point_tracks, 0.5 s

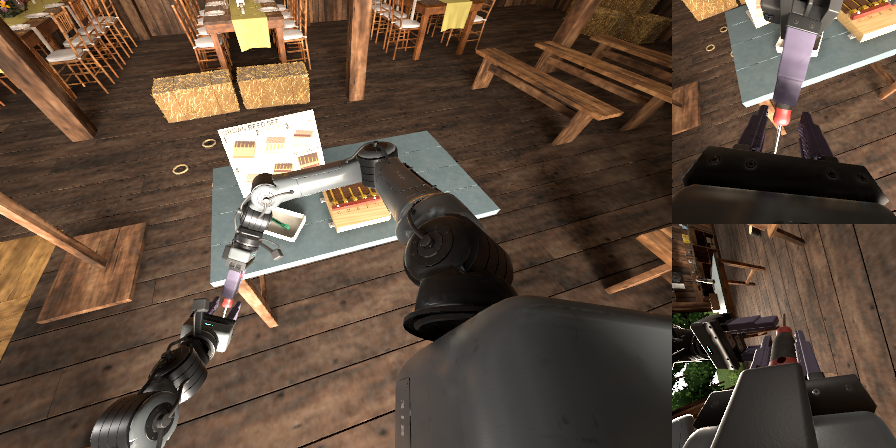R -279 176 633, -33 95 1, -10 -5 99, 32. L -284 212 615, -6 -24 97, 95 28 12, 44. Head -81 53. Camera 819, 0 -60 -80
0: (244.6, 246.5, 0.631)
1: (226.7, 292.4, 0.607)
2: (233.2, 286.0, 0.658)
10: (202.9, 337.7, 0.499)
11: (237.6, 307.9, 0.619)
12: (212.7, 302.0, 0.611)
head: (-1.411, 0.925)

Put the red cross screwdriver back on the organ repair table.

0: (244.5, 246.4, 0.631)
1: (228.7, 290.3, 0.623)
2: (231.3, 287.8, 0.643)
10: (208.4, 330.3, 0.522)
11: (240.8, 302.9, 0.642)
12: (216.8, 297.3, 0.634)
